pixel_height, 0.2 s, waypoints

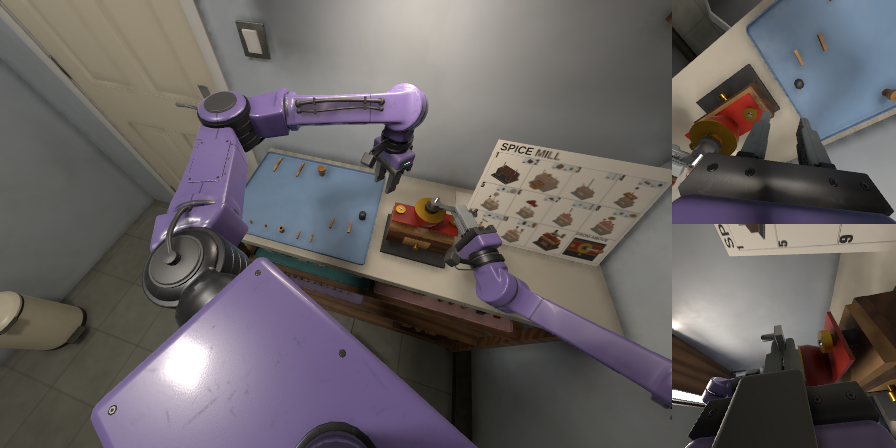R 325 482 341, -14 0 99, -1 100 0, 7. L 134 458 421, 1 100 0, -51 0 86, 38. Base. Head 40 58. Camera 661, 0 85 53, 100 0 0

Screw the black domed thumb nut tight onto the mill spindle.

R458211179500500500493 L368186166500477500500 B500500500
